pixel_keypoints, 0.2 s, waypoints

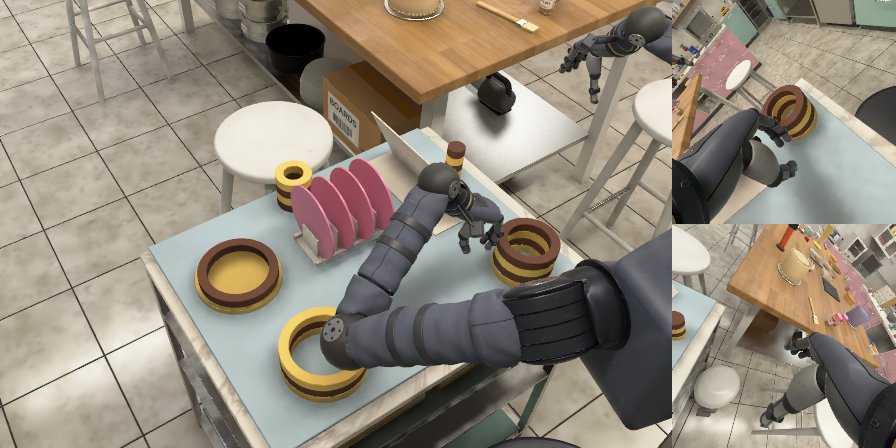R 530 -308 1456, 0 67 74, -31 -70 64, 96, tips 15 -12 123, 21 106 124, 4 106 125, -13 107 122, -28 104 102. L 277 41 1316, -1 68 73, -91 30 -28, 29, tips 15 -25 124, 24 -69 125, 6 -69 125, -10 -40 66, -21 -39 59. Base. Camera 1128, 0 -67 -74

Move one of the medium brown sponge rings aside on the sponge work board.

R756216500755311500726266500t500500500 L673457508649525509674515507t500501500i500500500m500500500r500500500l500500499 B500500500
